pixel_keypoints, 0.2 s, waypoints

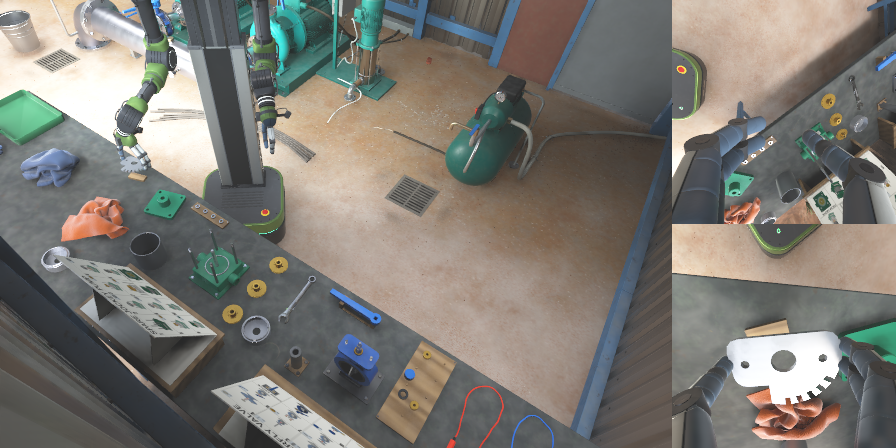R -842 -261 1822, 0 73 68, 91 28 -30, 113, tips 0 -64 146, 12 65 147, -12 66 147. L -242 -286 1613, 0 85 53, 29 51 -81, 39, tips 0 29 145, 12 -28 146, -12 -28 147. Base. Camera 2207, 3 -62 -79

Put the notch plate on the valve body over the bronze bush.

R295364498294401494311410485t500530502i500474503m500475503 L432336500436387503433380497t500500500i500499501m500499500 B500500500
